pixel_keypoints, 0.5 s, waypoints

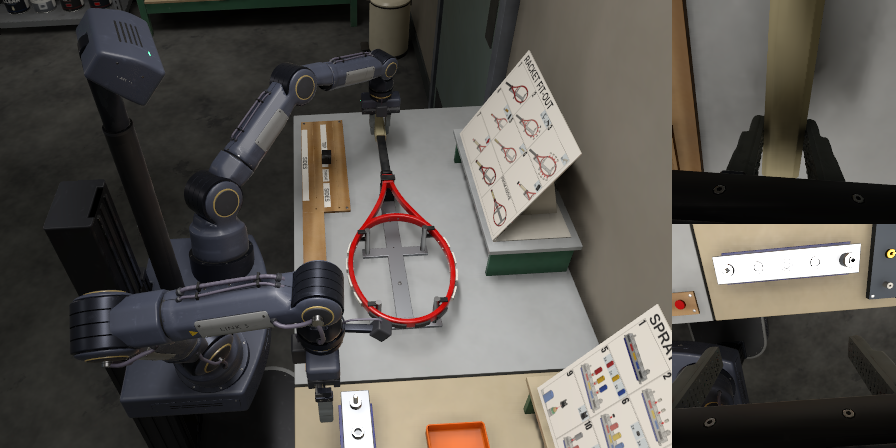R -18 248 994, 2 70 72, 5 71 -70, 110. L 131 -285 1889, 2 69 72, 100 -5 2, 31. Base. Camera 1231, -3 -70 -72

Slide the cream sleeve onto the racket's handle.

R485668499486680500490789500 L547339460549389462542389462 B500500500
